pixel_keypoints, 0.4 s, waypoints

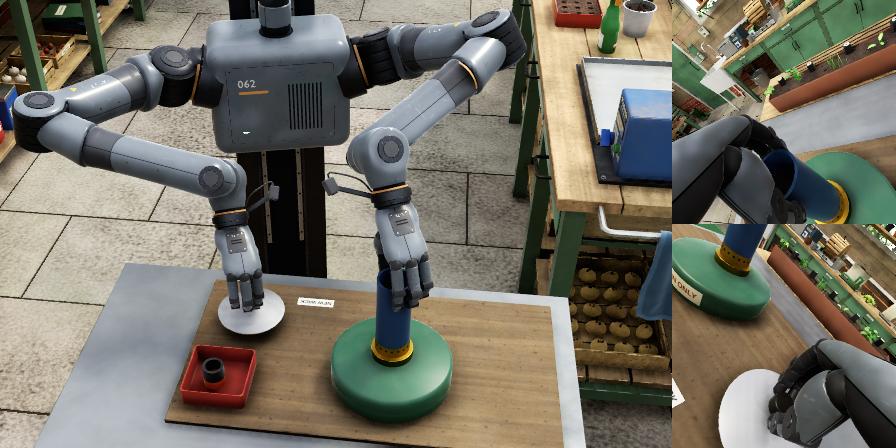R -157 133 1576, 1 80 60, 24 58 -78, 19, tips 16 28 123, 25 64 125, 6 64 125, -14 58 121. L 94 103 1379, 1 78 62, -34 -58 74, 50, tips 16 -14 124, 27 -81 125, 6 -80 125, -15 -72 121. Base. Camera 1143, -1 -79 -61

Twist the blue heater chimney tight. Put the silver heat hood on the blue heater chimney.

R410530500414600496415613504t502518495i499487496m500493498r500499500 L559506501562577496549608505t503469493i498522496m500514497r500500500 B500500500
